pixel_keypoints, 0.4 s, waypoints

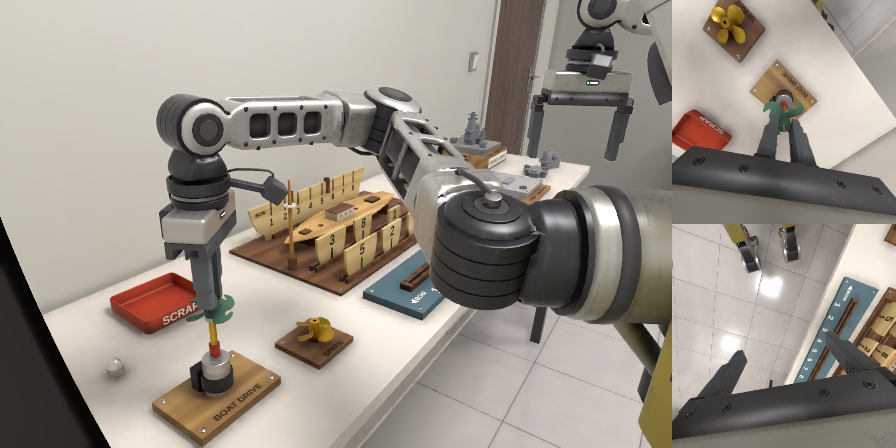R 374 -116 758, -1 93 38, -100 -5 7, 110. L -156 87 591, -2 93 38, -9 37 -92, 16. Base. Camera 1265, 1 -93 -38

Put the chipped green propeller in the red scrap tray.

L364457495369603500377585490 B500500500
